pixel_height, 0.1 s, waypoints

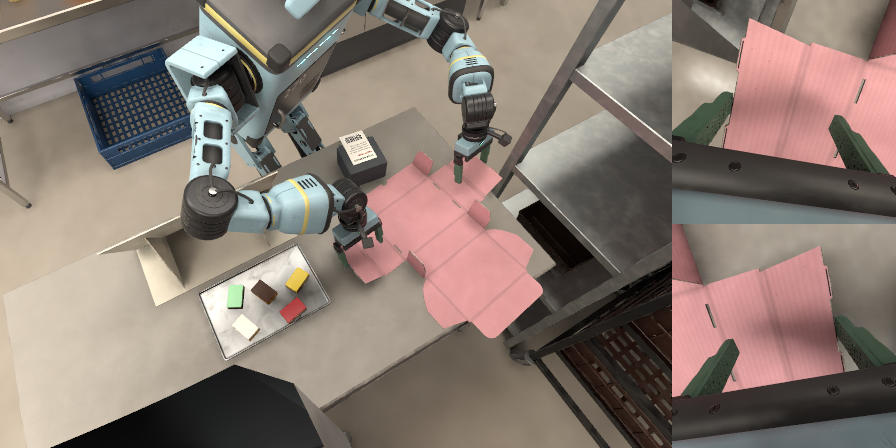R 48 960 437, 19 96 -19, -80 4 -59, 105. L 380 963 701, 15 96 -23, -76 -4 -65, 106. Base. Camera 1010, -2 88 47, 100 2 0

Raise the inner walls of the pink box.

R358255032515496511499 L472170030514504512499 B499500500
